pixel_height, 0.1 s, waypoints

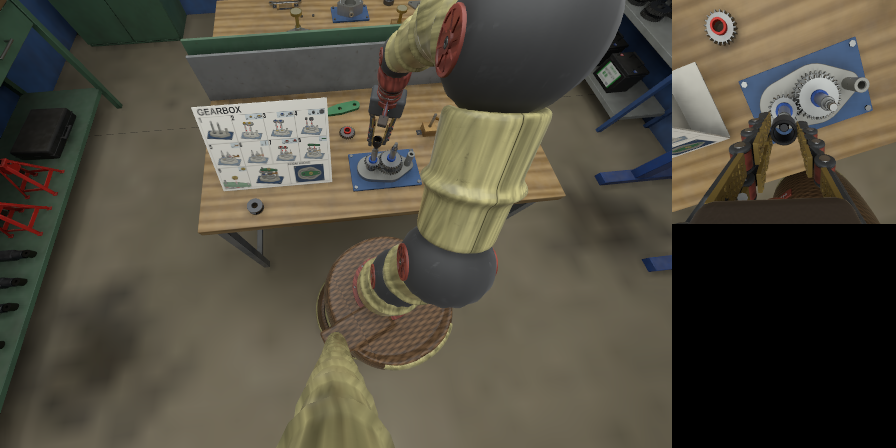R 139 645 550, 0 100 5, 98 1 -20, 30. Camera 841, 0 93 36, 100 0 0

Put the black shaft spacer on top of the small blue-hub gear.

R376143162499502499470
